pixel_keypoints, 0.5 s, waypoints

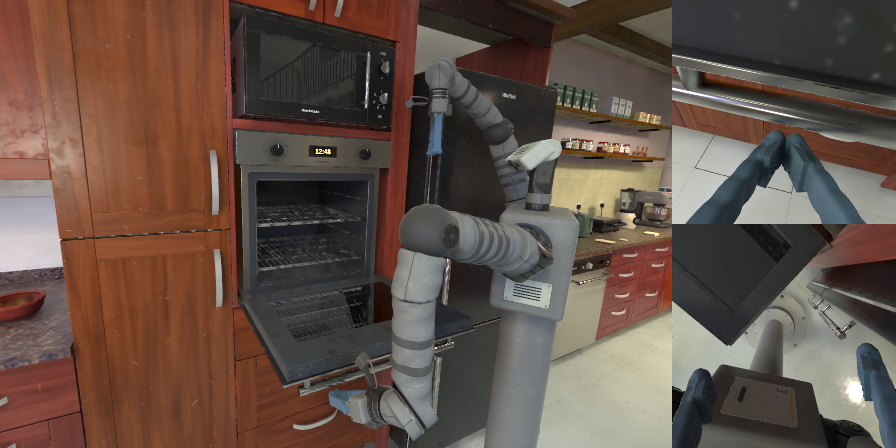R 333 -248 1088, -3 98 18, 17 -18 97, 124. L 1 428 786, -56 33 76, 81 0 59, 0. Camera 1418, 3 -98 -18

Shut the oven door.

R599336500 L524759519500750519490755514
